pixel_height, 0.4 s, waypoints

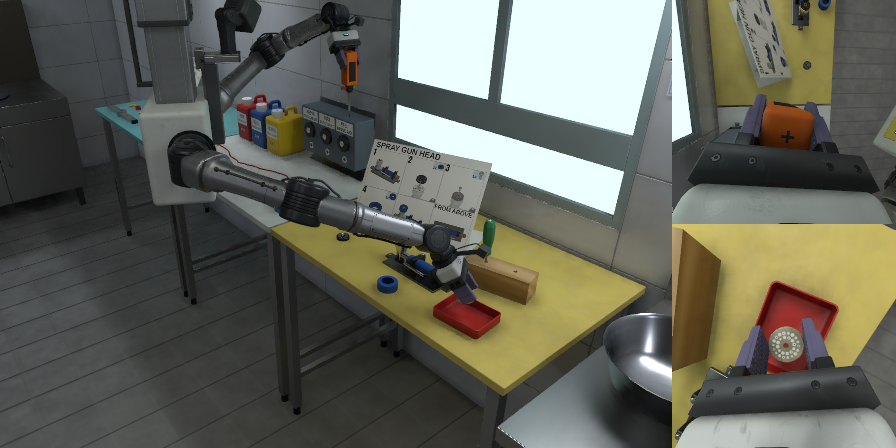R 325 798 1166, 57 80 -16, -28 0 -96, 43. L 43 370 1872, 28 82 -51, -88 0 -48, 42. Base. Camera 884, 0 46 89, 100 1 0

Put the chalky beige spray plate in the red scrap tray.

R468292081500500500491 L349062514500500500484 B500500500
